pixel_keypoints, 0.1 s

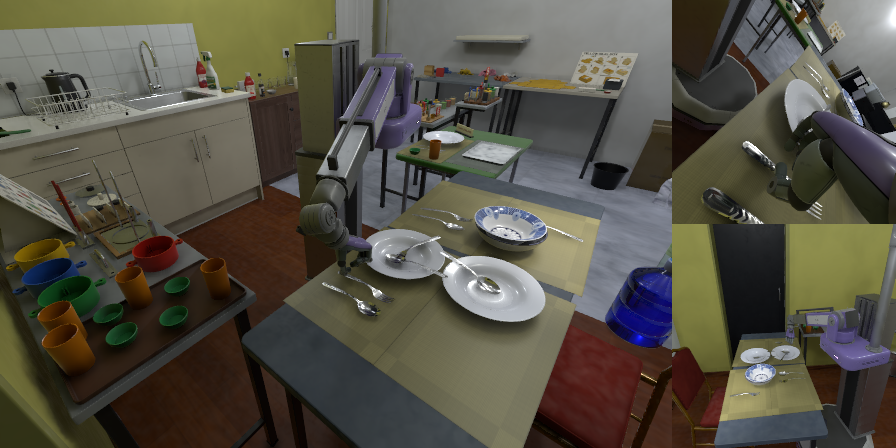R 49 128 904, 13 91 39, 67 -37 64, 5, tips 18 30 104, 18 65 105, 6 36 87, -9 31 78, -18 32 70. Base. Camera 609, -3 -85 -53

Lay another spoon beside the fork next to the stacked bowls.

R527499489526563489533555495t500499500i500500500m500500500r500500500l500500501 B500500500
